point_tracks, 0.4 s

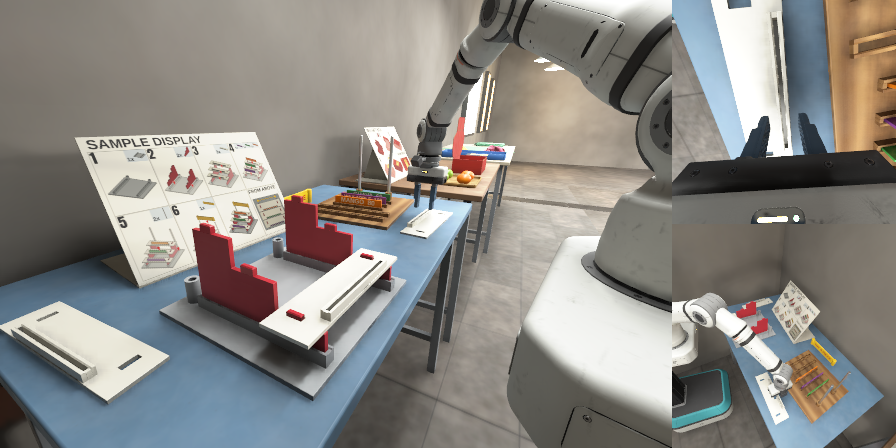R 279 -62 964, -1 95 32, -83 -18 52, 35. Base. Camera 1100, 1 -95 -32
0: (426.9, 165.4, 0.925)
1: (431.7, 204.9, 0.949)
2: (414.5, 202.3, 0.978)
base: (0.000, 0.000, 0.000)

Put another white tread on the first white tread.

0: (425.7, 174.9, 0.935)
1: (429.0, 213.5, 0.961)
2: (414.9, 211.1, 0.986)
